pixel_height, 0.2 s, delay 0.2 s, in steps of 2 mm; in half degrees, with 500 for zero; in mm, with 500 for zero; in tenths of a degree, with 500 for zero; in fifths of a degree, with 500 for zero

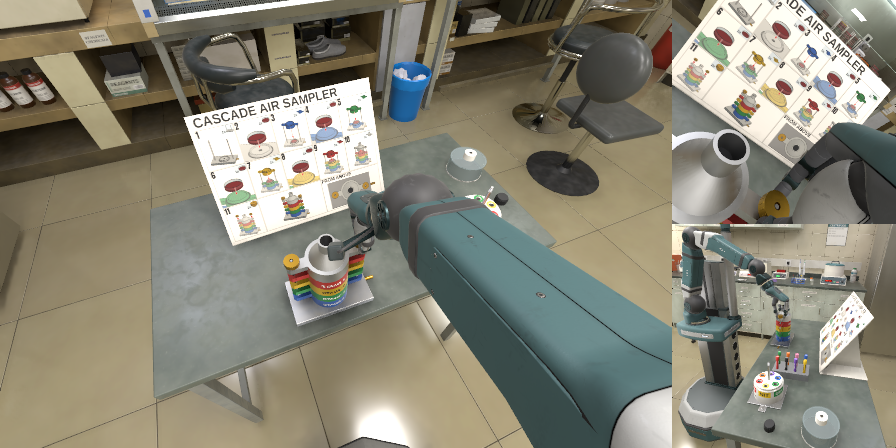R 44 449 316, 0 100 0, -22 0 98, 11, tips 16 29 124, 15 65 125, 7 44 70. Base. Head 70 52. Camera 1422, 0 79 62, 100 0 0

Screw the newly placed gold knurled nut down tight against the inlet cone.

R360238487500500500505t490498499i509503500m500500499 B500500500
